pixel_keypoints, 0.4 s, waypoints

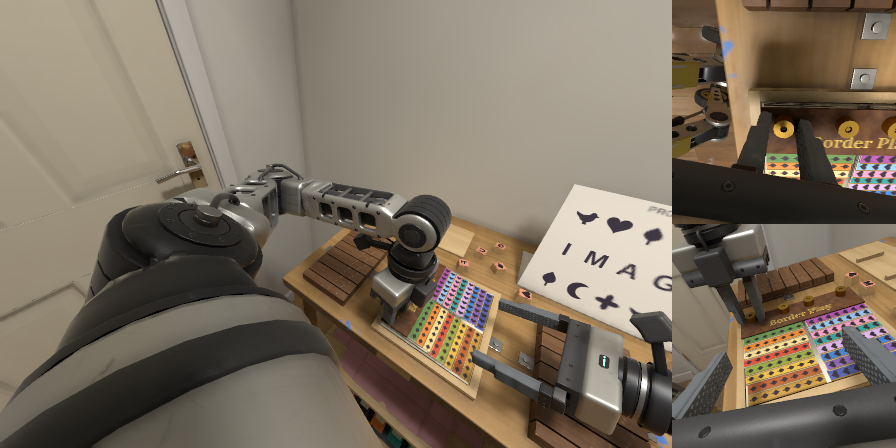R 251 167 351, -65 -15 74, 72 -43 55, 110. L 112 164 423, 0 79 61, 78 -38 50, 26. Base. Head 57 38. Camera 433, 0 -79 -62

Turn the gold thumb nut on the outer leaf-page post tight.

R778734500 L570564501564620492552634509 B500500500
